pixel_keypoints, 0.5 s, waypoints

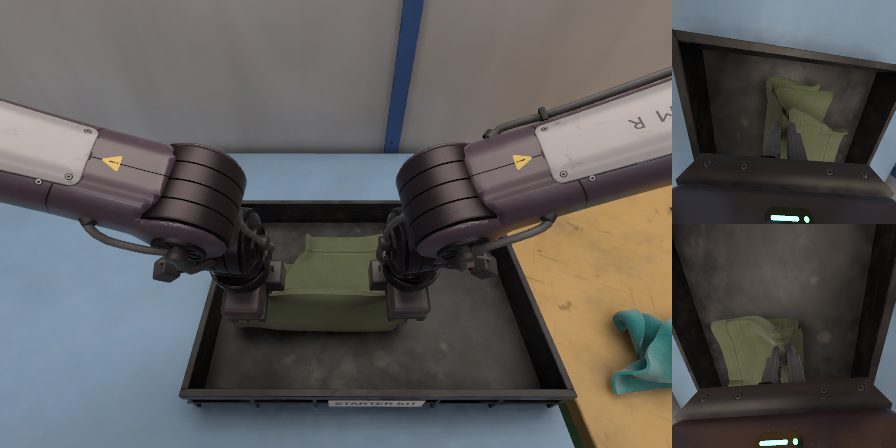R 89 113 522, 0 48 88, 2 88 -48, 8. L -113 114 521, 0 47 88, -1 -88 47, 8. Base. Head 0 49. Camera 578, 0 -66 -75

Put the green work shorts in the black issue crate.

R570630501554639504555661511 L410632501428639504428662512 B500500500
